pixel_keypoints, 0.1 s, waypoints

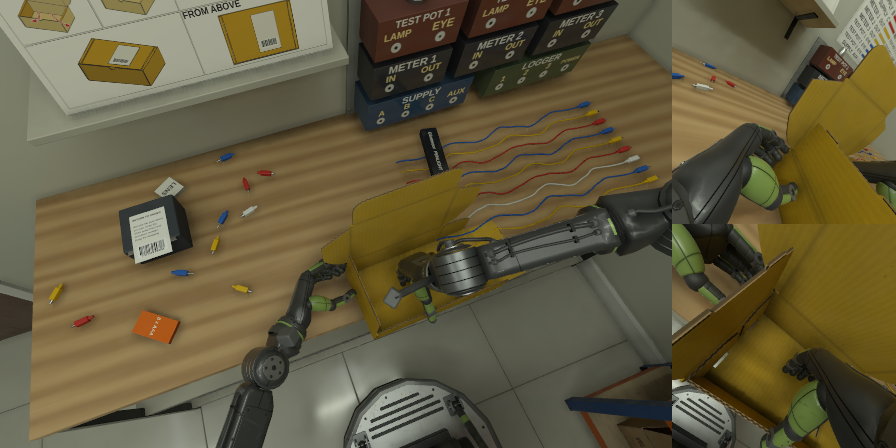R 164 149 706, 18 71 68, -36 -60 72, 88, tips 12 -11 123, 19 91 126, 3 94 125, -12 93 121, -28 93 108. L 19 116 696, 88 -16 44, 35 84 -40, 41, tips 13 -21 124, 22 -79 126, 4 -74 125, -12 -75 122, -28 -77 109. Base. Camera 1539, -1 -43 -90

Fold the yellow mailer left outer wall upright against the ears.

R574553516591638512565585508t503507501i503506500m501504500r500500500l500501500 L458607504517600508509570499t503496499i499506499m500502500r500503500l500504500 B500500500
